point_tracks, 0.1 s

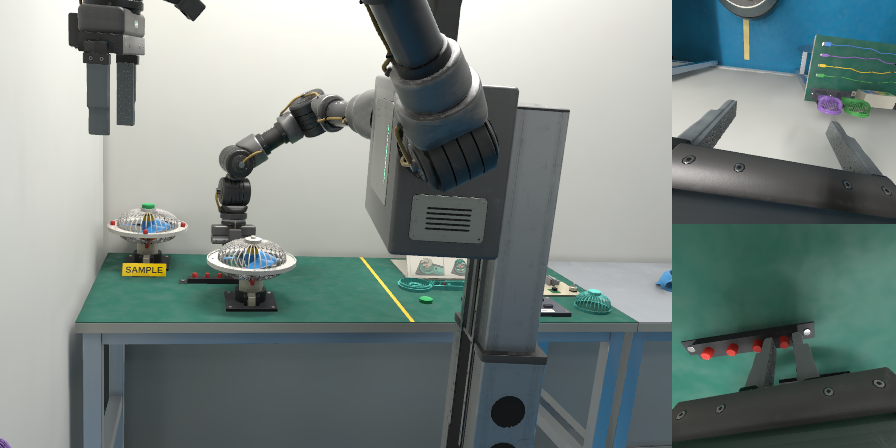R -270 122 1809, -4 100 9, 96 1 27, 22. L -254 -120 791, -7 97 22, 6 22 -97, 110. Base. Camera 1368, 7 -97 -22
0: (232.5, 224.2, 1.798)
1: (223.3, 270.0, 1.803)
2: (239.3, 269.9, 1.814)
10: (112.7, 8.8, 0.765)
11: (97.2, 123.1, 0.728)
12: (125.6, 114.1, 0.855)
base: (0.000, 0.000, 0.000)

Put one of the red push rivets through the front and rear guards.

0: (232.5, 224.8, 1.798)
1: (227.0, 270.6, 1.806)
2: (235.5, 270.5, 1.812)
10: (113.0, 8.7, 0.765)
11: (97.4, 123.0, 0.728)
12: (125.8, 114.1, 0.854)
